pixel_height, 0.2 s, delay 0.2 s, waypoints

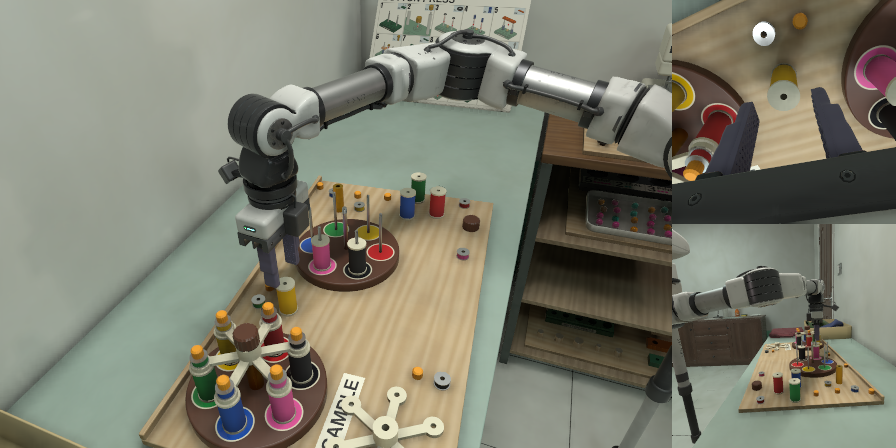R -102 477 564, -1 100 0, 45 0 89, 45. Base. Camera 576, -3 58 81, 100 5 0

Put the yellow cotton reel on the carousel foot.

R283279074500500499500 B500500500
